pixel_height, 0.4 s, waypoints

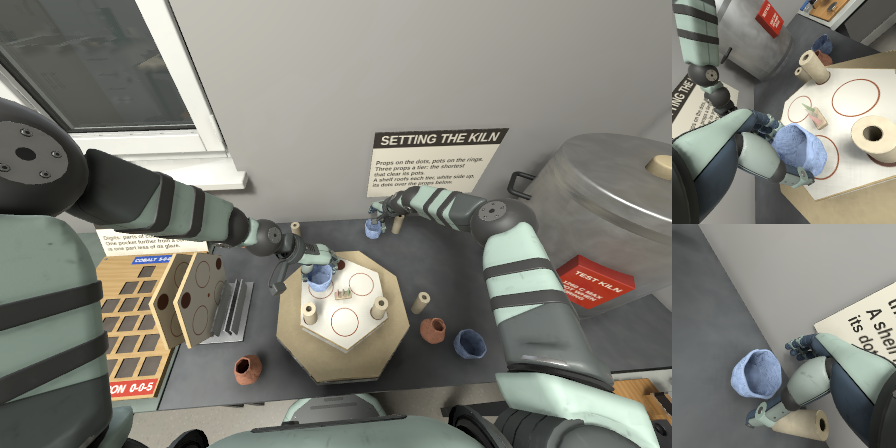R 152 623 559, 1 100 0, -31 0 95, 81, tips 13 -14 101, 18 92 102, 3 93 103, -11 93 100. L -41 509 277, 0 100 0, -94 0 -33, 59, tips 13 -2 105, 17 -73 106, 3 -72 106, -10 -68 102. Base. Head -4 49. Camera 698, 0 75 66, 100 0 0

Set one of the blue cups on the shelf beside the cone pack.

R376220075500500500500t500499499i500499501m500500500r500500500 L320276174500501500485t500489501i501508500m500504499r500500500 B500500500
